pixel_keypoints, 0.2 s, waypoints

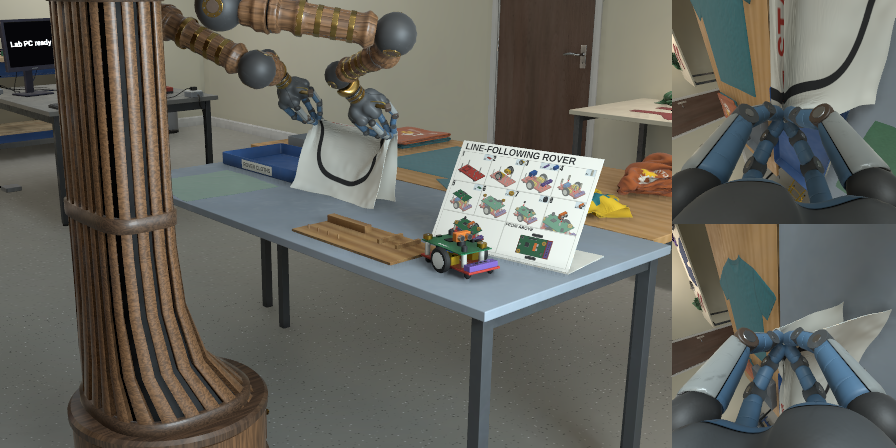R 166 -291 2706, 56 53 63, -82 44 36, 6, tips 0 -12 179, 10 0 178, -1 13 177, -11 3 177. L -78 -367 2985, 52 59 61, 5 70 -72, 3, tips 0 13 179, 13 0 178, 0 -10 178, -10 -2 178. Base. Camera 1467, -1 -96 -27

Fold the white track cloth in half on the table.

R539319507561351507557355506t500524484i468500476m501471478r529497478 L465300506485336507485333505t500476484i467500476m500532476r534502474 B500500500
